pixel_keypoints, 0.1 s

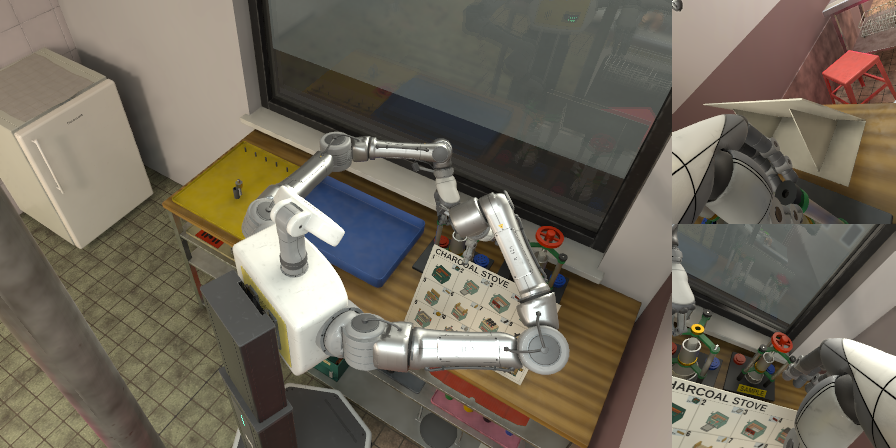R 391 68 1494, 1 68 74, 81 -43 39, 104, tips 9 -10 133, 25 112 135, 6 113 135, -11 113 131. L 361 -23 1872, 2 67 74, -29 -70 65, 20, tips 16 -32 134, 26 -68 136, 7 -69 135, -11 -46 60. Base. Camera 2407, -1 -67 -74

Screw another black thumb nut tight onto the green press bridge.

R650491500625551500657521500t500500500m500500500r500500500 L609452499605486497604494502t501491497i499504499m500503499r500500500 B500500500
